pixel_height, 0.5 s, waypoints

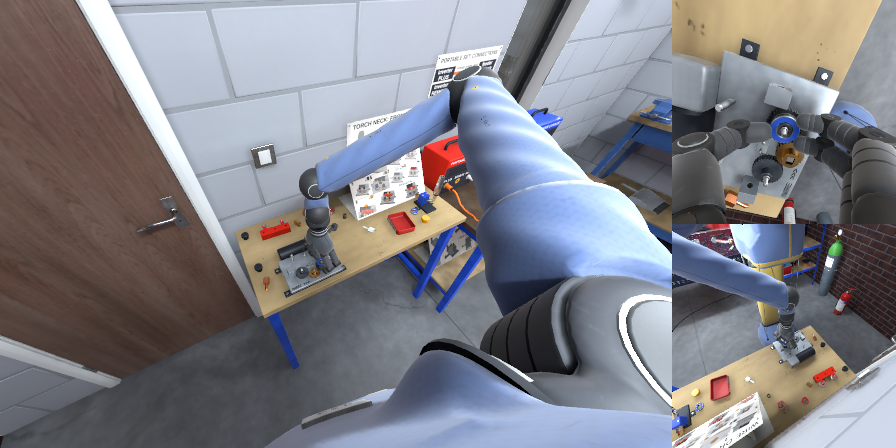R -57 766 534, 0 100 0, 69 0 -73, 26, tips 0 -26 158, 15 24 160, -15 22 160. Base. Camera 814, 0 72 69, 100 0 0

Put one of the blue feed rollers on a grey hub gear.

R320261048500500500509t500496500i500504500m500504500 B500500500
